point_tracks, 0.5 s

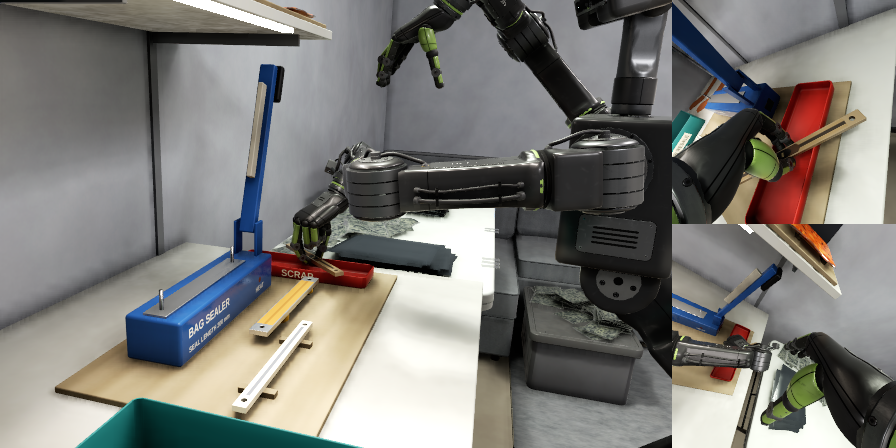R 140 -273 1009, -4 97 25, -87 -16 46, 96, tips 15 -12 123, 21 106 124, 4 106 125, -13 107 122, -28 104 102. L -53 65 1091, -5 97 25, 87 -8 48, 13, tips 14 -30 124, 23 -57 127, 6 -58 125, -10 -40 60, -21 -40 55. Base. Camera 385, 4 -97 -25
0: (413.7, 12.8, 0.979)
1: (438.0, 81.0, 0.982)
2: (380.9, 79.0, 1.035)
3: (0.015, -0.012, 0.123)
4: (0.021, 0.106, 0.124)
5: (0.004, 0.106, 0.125)
6: (-0.013, 0.107, 0.122)
7: (-0.028, 0.104, 0.102)
10: (311.9, 197.7, 1.062)
11: (316.6, 253.9, 1.099)
12: (302.4, 255.5, 1.084)
13: (0.014, -0.030, 0.124)
14: (0.023, -0.057, 0.127)
15: (0.006, -0.058, 0.125)
16: (-0.010, -0.040, 0.060)
17: (-0.021, -0.040, 0.055)
base: (0.000, 0.000, 0.000)

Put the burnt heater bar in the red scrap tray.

0: (413.9, 12.7, 0.979)
1: (438.2, 80.9, 0.982)
2: (381.1, 78.9, 1.035)
10: (312.1, 192.0, 1.058)
11: (314.1, 248.8, 1.093)
12: (305.3, 249.8, 1.083)
13: (0.017, -0.050, 0.118)
14: (0.021, -0.045, 0.122)
15: (0.005, -0.050, 0.121)
16: (-0.010, -0.041, 0.057)
17: (-0.021, -0.041, 0.052)
